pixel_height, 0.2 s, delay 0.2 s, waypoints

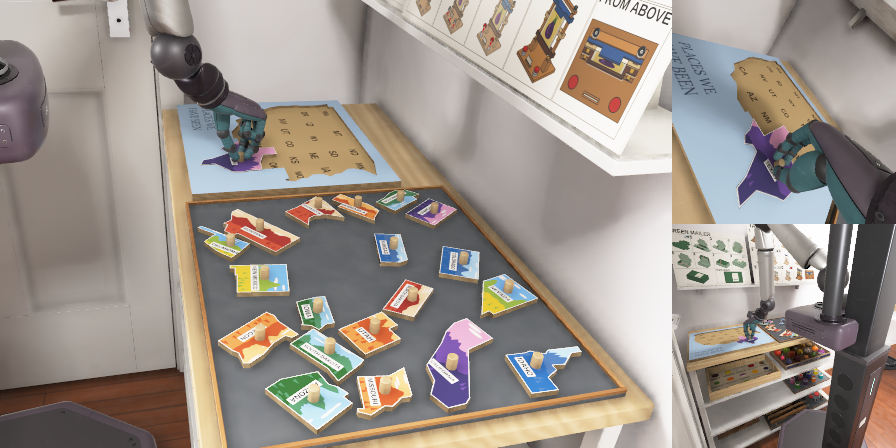R -143 478 1084, 5 100 4, 72 -6 69, 5, tips 15 37 124, 24 57 126, 6 58 125, -10 43 56, -22 42 51. Base. Camera 511, 3 49 87, 100 -6 0

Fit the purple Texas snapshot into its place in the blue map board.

R239147042499500500516t500491500i499507500m500508500r500499504l500499503 B500500500
